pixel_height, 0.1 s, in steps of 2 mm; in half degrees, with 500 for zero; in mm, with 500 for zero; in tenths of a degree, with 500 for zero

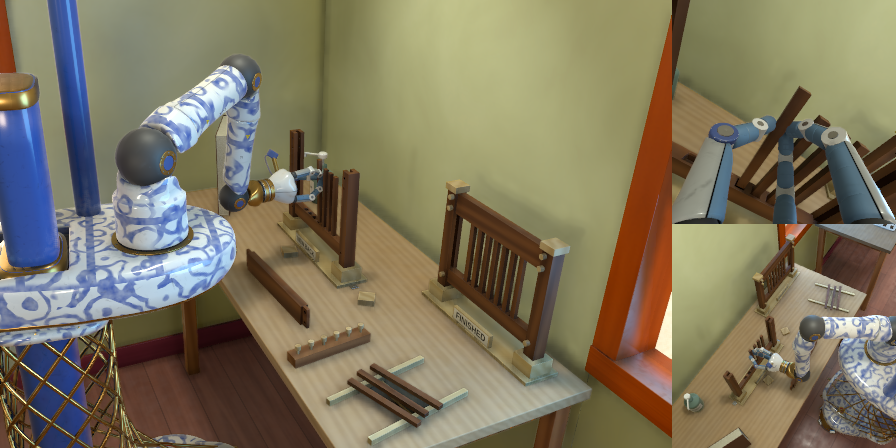R -18 717 1742, 83 0 55, 55 -6 -83, 9, tips 0 -19 146, 7 7 144, -7 7 144. Base. Camera 1635, 2 44 90, 100 -4 0

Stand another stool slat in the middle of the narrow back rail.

R318181455500500500491t500509497i496495497m504495497 B500500500
